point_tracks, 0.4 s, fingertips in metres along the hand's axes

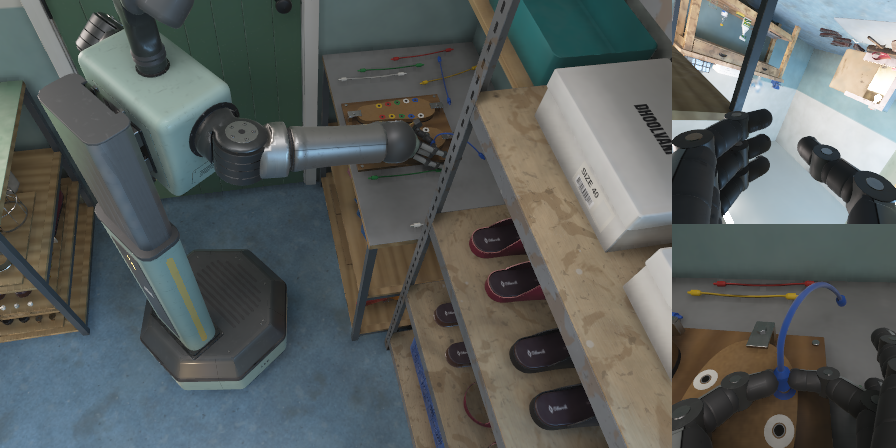R 308 -254 1677, 87 -4 49, 34 78 -53, 6, tips 0 -14 129, 23 78 145, 0 10 131, -23 78 145. L -717 -58 1710, -61 68 -40, 75 66 -3, 22, tips 0 21 145, 23 -19 147, 0 -19 147, -23 -19 147. Base. Camera 2089, 4 -54 -84
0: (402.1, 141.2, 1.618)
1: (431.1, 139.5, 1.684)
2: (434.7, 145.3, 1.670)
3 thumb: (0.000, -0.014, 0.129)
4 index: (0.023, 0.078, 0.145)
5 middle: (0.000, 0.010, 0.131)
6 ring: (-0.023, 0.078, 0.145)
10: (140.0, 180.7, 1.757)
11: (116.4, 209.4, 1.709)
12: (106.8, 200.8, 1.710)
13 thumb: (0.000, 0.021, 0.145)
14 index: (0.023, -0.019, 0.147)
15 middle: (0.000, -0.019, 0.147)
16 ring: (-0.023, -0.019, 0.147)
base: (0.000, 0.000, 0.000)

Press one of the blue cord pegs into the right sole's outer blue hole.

0: (401.7, 141.2, 1.618)
1: (430.4, 139.1, 1.685)
2: (434.5, 145.8, 1.669)
3 thumb: (0.000, -0.016, 0.129)
5 middle: (0.000, 0.013, 0.132)
6 ring: (-0.023, 0.077, 0.146)
10: (139.9, 180.8, 1.757)
11: (116.3, 209.4, 1.709)
12: (106.7, 200.9, 1.710)
14 index: (0.023, -0.018, 0.147)
15 middle: (0.000, -0.018, 0.147)
16 ring: (-0.023, -0.018, 0.147)
